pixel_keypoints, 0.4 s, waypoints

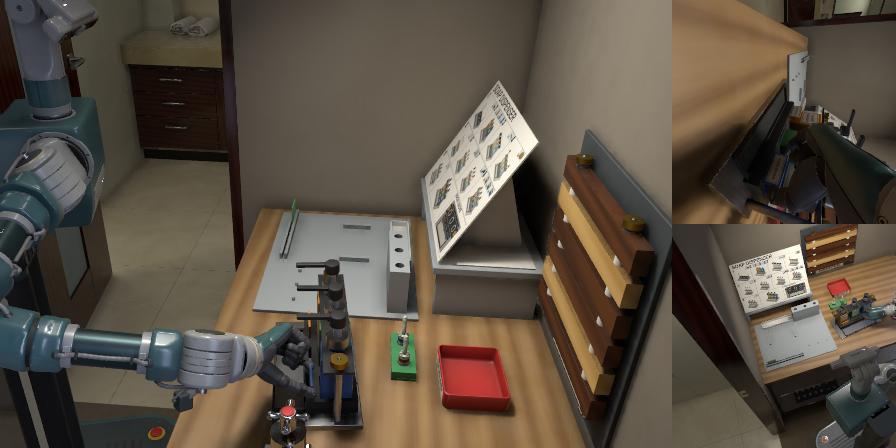R -46 250 993, 76 55 35, -6 -48 87, 30, tips 15 15 125, 15 77 125, 6 44 67, -10 41 60, -22 41 54. Base. Camera 750, 2 -88 -47

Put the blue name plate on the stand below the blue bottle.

R412674500471744497471708503t500497500i500505500m500500501r500500501l500500501 B500500500
